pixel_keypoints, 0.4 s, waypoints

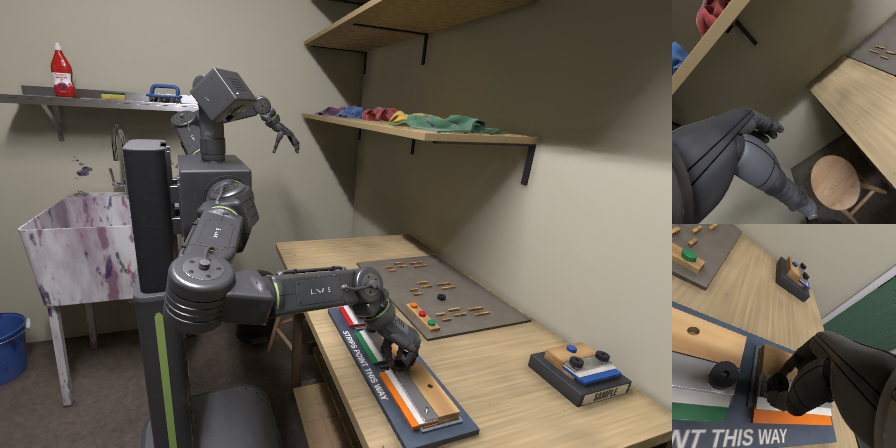R 134 290 745, -5 95 31, 99 9 -9, 11, tips 12 23 104, 13 55 105, 6 37 53, -9 36 47, -18 35 42. L -208 -304 1489, -6 95 31, -92 7 -39, 81, tips 13 10 103, 18 -89 104, 3 -90 105, -11 -90 102, -24 -88 86. Base. Camera 559, 6 -95 -31

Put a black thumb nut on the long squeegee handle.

R569632501553704501572708500t497495500i502505500m500500503r501499501l501499501 L450345500 B500500500
